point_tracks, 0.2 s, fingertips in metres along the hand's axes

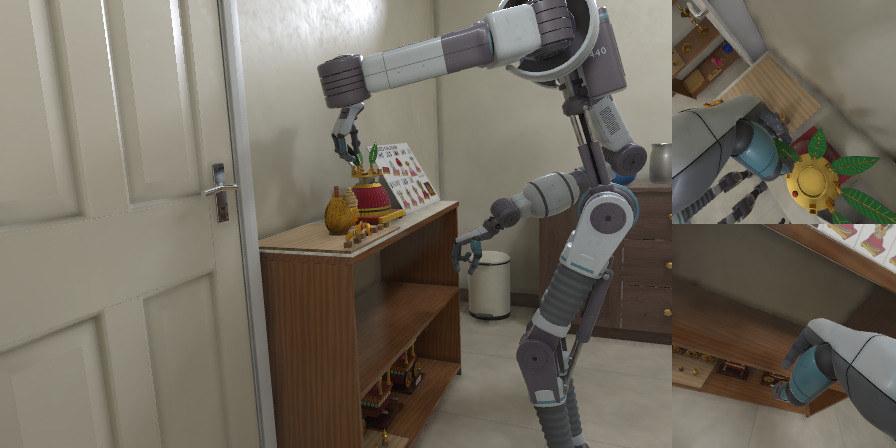R 473 165 1878, -11 99 7, -79 -13 59, 15, tips 21 33 153, 23 82 155, 9 54 93. L 56 -244 1743, 31 76 57, 54 -64 55, 23, tips 21 -36 153, 34 -80 154, 9 -80 155. Base. Camera 1119, -6 -98 -16
0: (467.4, 235.4, 1.869)
1: (467.8, 268.5, 1.868)
2: (458.8, 266.8, 1.889)
3 thumb: (0.021, 0.033, 0.153)
4 index: (0.023, 0.082, 0.155)
5 middle: (0.009, 0.054, 0.093)
10: (340.7, 121.1, 1.674)
11: (354.7, 148.2, 1.754)
12: (348.1, 155.3, 1.731)
13 thumb: (0.021, -0.036, 0.153)
14 index: (0.034, -0.080, 0.154)
15 middle: (0.009, -0.080, 0.155)
base: (0.000, 0.000, 0.000)

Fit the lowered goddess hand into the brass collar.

0: (467.4, 235.4, 1.869)
1: (467.8, 268.5, 1.868)
2: (458.8, 266.7, 1.888)
3 thumb: (0.022, 0.034, 0.153)
4 index: (0.023, 0.082, 0.154)
10: (337.8, 115.2, 1.659)
11: (352.6, 142.4, 1.741)
12: (345.1, 150.3, 1.715)
13 thumb: (0.021, -0.034, 0.153)
14 index: (0.034, -0.082, 0.154)
15 middle: (0.009, -0.083, 0.155)
